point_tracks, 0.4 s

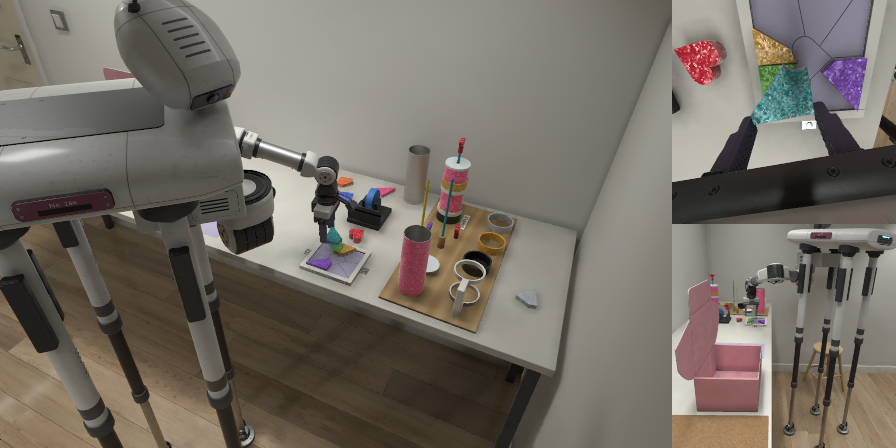R -27 24 1484, 0 78 62, -31 59 -74, 63. Base. Camera 1003, 0 -79 -61
0: (326.0, 199.4, 1.409)
1: (330.6, 222.9, 1.515)
2: (322.0, 239.2, 1.453)
base: (0.000, 0.000, 0.000)

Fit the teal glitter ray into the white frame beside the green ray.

0: (318.5, 205.5, 1.427)
1: (324.3, 229.6, 1.529)
2: (313.1, 243.8, 1.473)
